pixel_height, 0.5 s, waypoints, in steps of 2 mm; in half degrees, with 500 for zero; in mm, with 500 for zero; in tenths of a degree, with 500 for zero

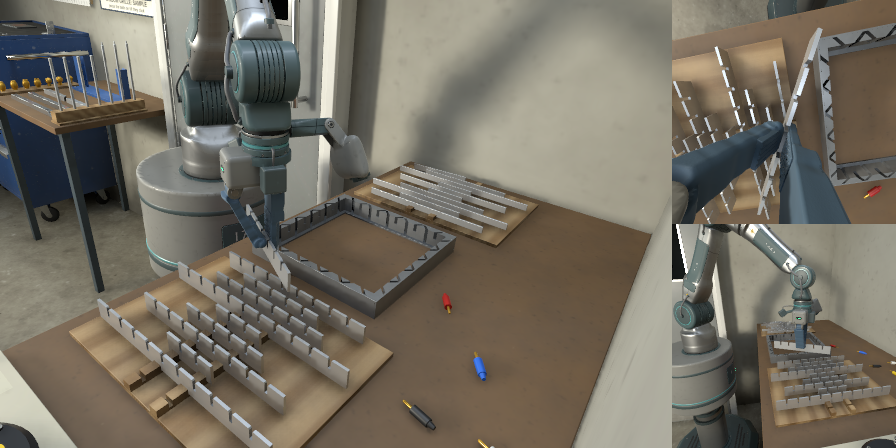R -84 352 590, 0 100 0, 91 0 41, 3. Base. Camera 1273, 3 47 88, 100 -6 0

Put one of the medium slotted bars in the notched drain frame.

R314217447500535499497 B500500500
